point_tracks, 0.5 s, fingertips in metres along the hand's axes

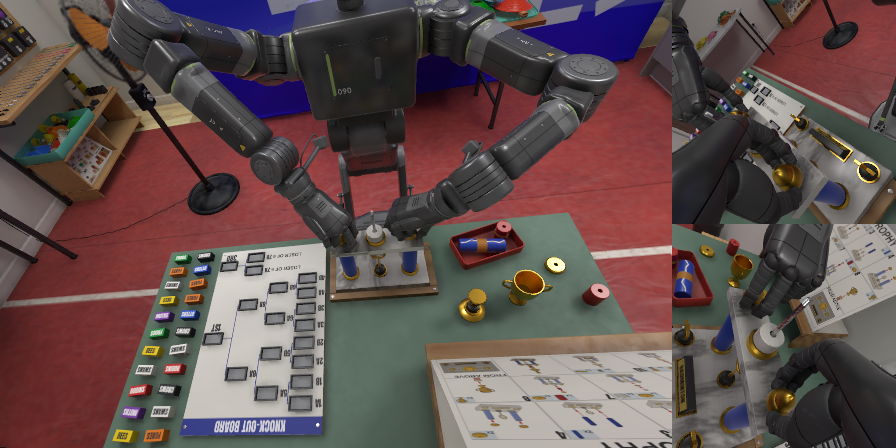R 11 31 695, 18 57 80, 75 45 -49, 20, tips 15 28 124, 24 63 125, 6 64 125, -10 43 56, -22 42 51. L 158 17 673, 17 58 80, 92 19 -33, 20, tips 15 -28 124, 24 -64 126, 6 -63 125, -10 -43 56, -22 -42 51. Base. Camera 1641, -18 -58 -80
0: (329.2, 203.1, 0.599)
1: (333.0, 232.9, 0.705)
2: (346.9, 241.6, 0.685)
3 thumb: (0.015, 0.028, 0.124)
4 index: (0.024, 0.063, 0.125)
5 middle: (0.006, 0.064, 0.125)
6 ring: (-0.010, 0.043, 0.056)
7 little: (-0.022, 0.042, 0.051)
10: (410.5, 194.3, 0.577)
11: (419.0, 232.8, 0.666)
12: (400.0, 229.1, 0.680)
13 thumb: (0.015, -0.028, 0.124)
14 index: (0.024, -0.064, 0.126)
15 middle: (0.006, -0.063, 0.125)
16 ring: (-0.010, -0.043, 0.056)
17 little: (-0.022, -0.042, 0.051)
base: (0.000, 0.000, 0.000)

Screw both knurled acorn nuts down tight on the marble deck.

0: (329.3, 203.6, 0.599)
1: (337.2, 233.4, 0.703)
2: (342.3, 241.7, 0.688)
3 thumb: (0.017, 0.044, 0.119)
4 index: (0.022, 0.054, 0.123)
5 middle: (0.006, 0.057, 0.122)
7 little: (-0.021, 0.041, 0.051)
10: (409.9, 194.3, 0.577)
11: (414.6, 234.1, 0.666)
12: (404.7, 228.1, 0.679)
13 thumb: (0.017, -0.047, 0.118)
14 index: (0.022, -0.052, 0.122)
15 middle: (0.006, -0.056, 0.122)
17 little: (-0.021, -0.041, 0.051)
